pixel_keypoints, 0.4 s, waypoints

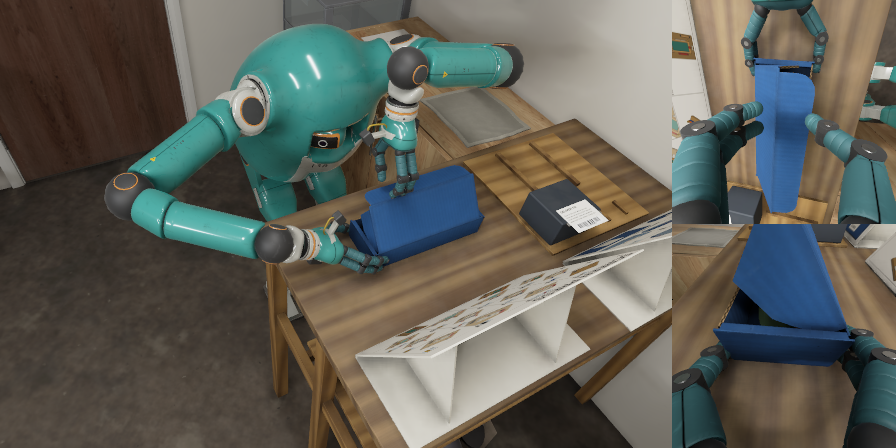R 61 47 1082, 75 4 66, 51 60 -61, 103, tips 0 -61 146, 12 60 147, -12 58 147. L 109 -83 1009, -6 80 60, -46 -56 69, 44, tips 0 31 145, 12 -30 146, -12 -29 146. Base. Camera 1716, 7 -66 -74

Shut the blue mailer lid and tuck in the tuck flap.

R485530500514508496541556504t500517501i500485501m500489501 L562361501545428504564455500t500502500i500498500m500498500 B500500500
